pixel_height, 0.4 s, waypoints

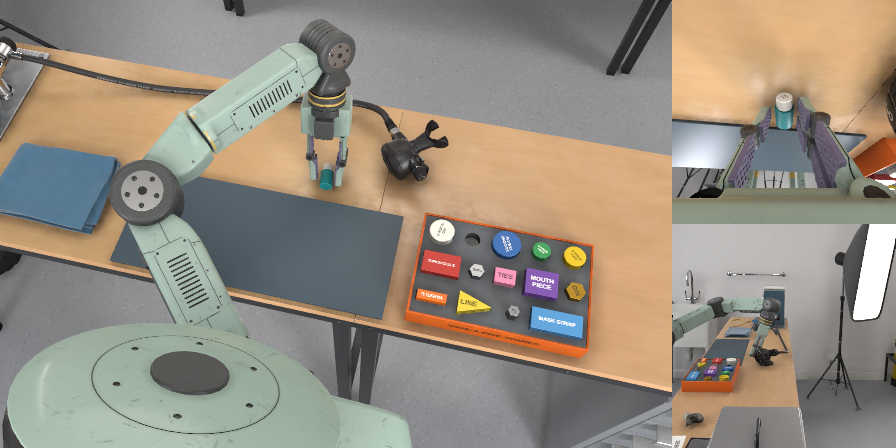R -39 971 621, -3 94 -34, 99 0 -10, 34. Camera 1000, -2 89 46, 100 2 0

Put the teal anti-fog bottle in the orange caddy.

R326169027501500500500
